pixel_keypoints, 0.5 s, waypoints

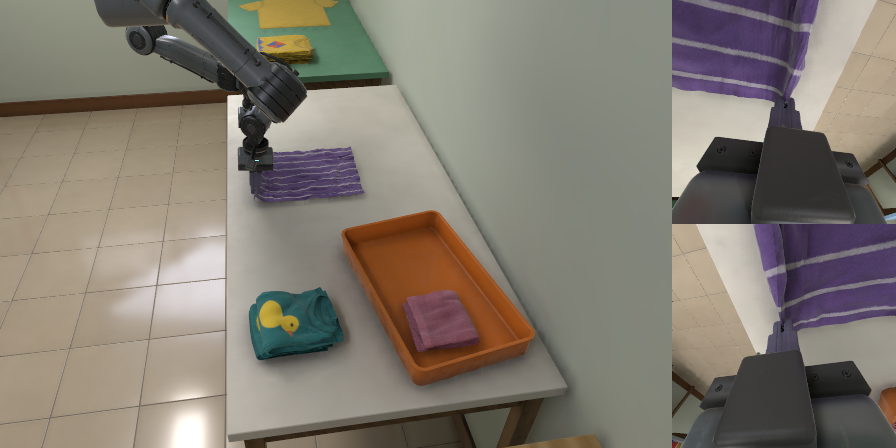R -230 -102 1526, -10 78 61, 98 -2 19, 3. L -263 -252 1711, -10 78 62, -98 2 -18, 3. Base. Camera 933, 0 -78 -63

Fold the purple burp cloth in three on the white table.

R439374491427428488437430491 L436315492424365489434367492 B500500500
